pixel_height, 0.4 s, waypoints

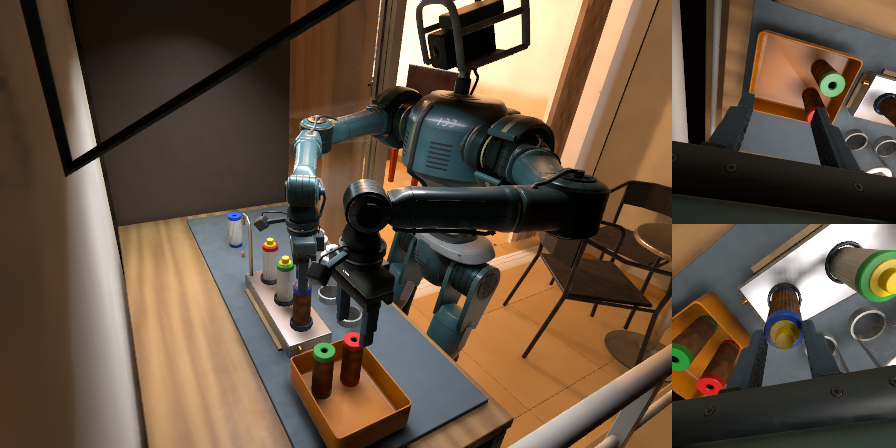R -42 496 720, 2 100 -1, -17 1 98, 36. L 57 422 493, 1 100 0, -51 1 86, 58. Base. Camera 671, 3 44 90, 100 -7 0

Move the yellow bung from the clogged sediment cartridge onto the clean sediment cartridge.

R300278175500500501464 L353324249500499500500 B499500500
